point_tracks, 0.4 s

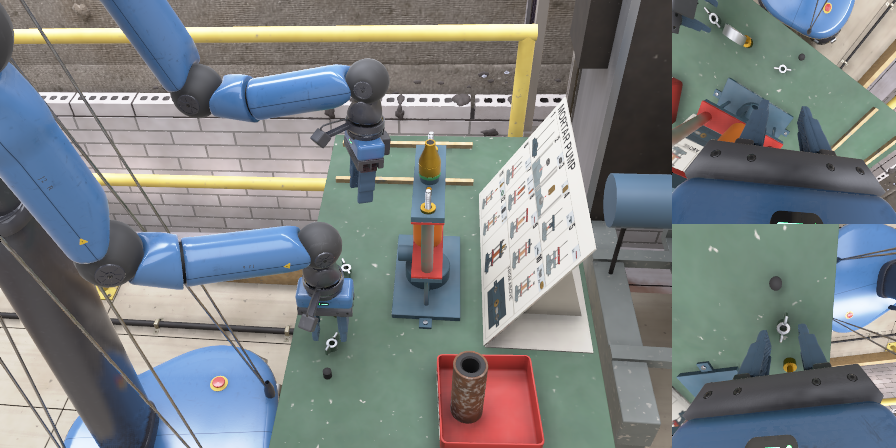R -11 196 1256, 7 73 68, -99 -1 12, 40. L 48 -67 1310, -2 79 62, -25 -60 76, 42. Base. Camera 1048, -8 -72 -68
0: (323.4, 286.9, 1.174)
1: (345.3, 331.0, 1.253)
2: (312.7, 330.0, 1.260)
10: (363.5, 132.8, 1.236)
11: (355.8, 178.6, 1.333)
12: (365.0, 196.9, 1.286)
base: (0.000, 0.000, 0.000)

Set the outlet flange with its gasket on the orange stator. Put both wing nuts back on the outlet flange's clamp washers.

0: (323.0, 286.6, 1.174)
1: (345.0, 330.8, 1.253)
2: (312.4, 329.8, 1.260)
10: (349.7, 180.1, 1.278)
11: (355.9, 218.6, 1.379)
12: (345.0, 237.7, 1.338)
